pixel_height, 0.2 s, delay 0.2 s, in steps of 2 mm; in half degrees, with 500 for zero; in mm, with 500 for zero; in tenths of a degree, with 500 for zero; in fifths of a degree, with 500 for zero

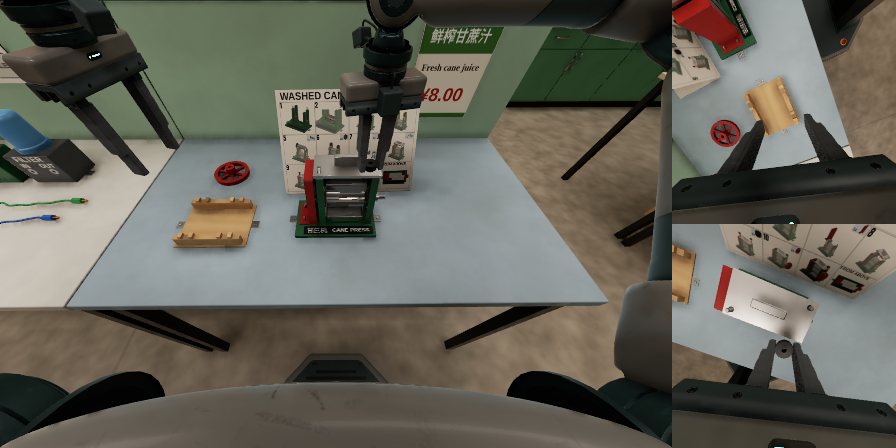R 74 301 391, 0 100 -1, 97 0 24, 28. L -331 249 349, 0 100 0, -26 0 -97, 69. Base. Head 0 52. Camera 1378, 0 80 61, 100 0 0

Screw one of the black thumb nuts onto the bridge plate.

R376134549501468500472 L154153565500500500500
